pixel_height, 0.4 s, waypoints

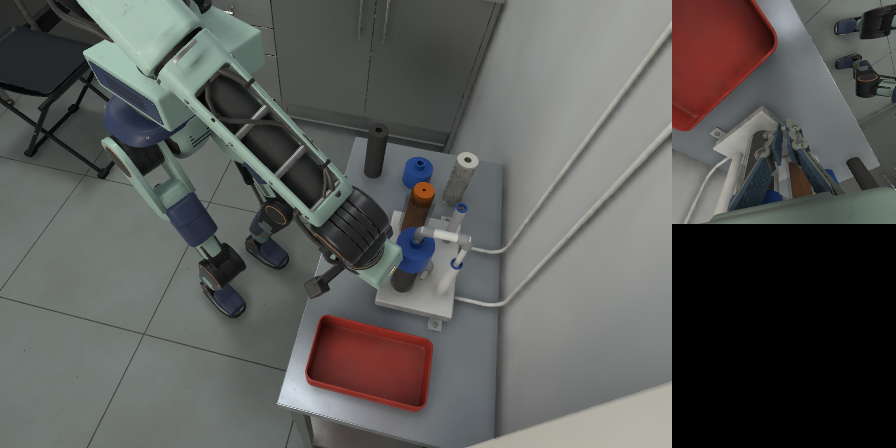R 80 658 322, 20 95 25, -79 0 61, 8. Base. Camera 709, 2 84 54, 100 -2 0

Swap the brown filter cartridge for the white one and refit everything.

R370269052500479500492 B500500500
